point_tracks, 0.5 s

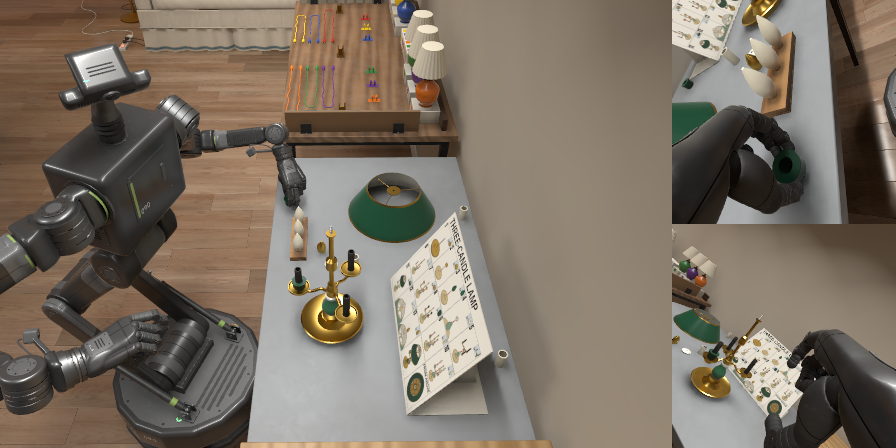R -340 221 1011, 51 29 81, 60 -79 -10, 37, tips 15 11 113, 15 83 114, 6 44 74, -10 40 66, -21 39 59. L -156 -83 1803, 0 73 69, -46 -61 65, 31, tips 15 -22 125, 24 -68 126, 6 -68 126, -10 -40 66, -22 -39 60. Base. Camera 1197, 0 -73 -69
0: (99.6, 332.5, 0.914)
1: (146.0, 352.1, 1.014)
2: (163.4, 328.7, 1.008)
3: (0.015, 0.011, 0.113)
4: (0.015, 0.083, 0.114)
5: (0.006, 0.044, 0.074)
6: (-0.010, 0.040, 0.066)
7: (-0.021, 0.039, 0.059)
10: (286.3, 169.8, 1.721)
11: (285.7, 193.8, 1.820)
12: (291.8, 202.6, 1.787)
13: (0.015, -0.022, 0.125)
14: (0.024, -0.068, 0.126)
15: (0.006, -0.068, 0.126)
16: (-0.010, -0.040, 0.066)
17: (-0.022, -0.039, 0.060)
base: (0.000, 0.000, 0.000)

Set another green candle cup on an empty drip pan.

0: (99.7, 332.4, 0.914)
1: (146.2, 351.9, 1.014)
2: (163.5, 328.7, 1.008)
10: (286.4, 169.8, 1.721)
11: (286.7, 195.3, 1.814)
12: (290.8, 201.1, 1.792)
13: (0.017, -0.039, 0.121)
14: (0.023, -0.061, 0.123)
15: (0.006, -0.061, 0.123)
16: (-0.010, -0.040, 0.061)
17: (-0.020, -0.040, 0.056)
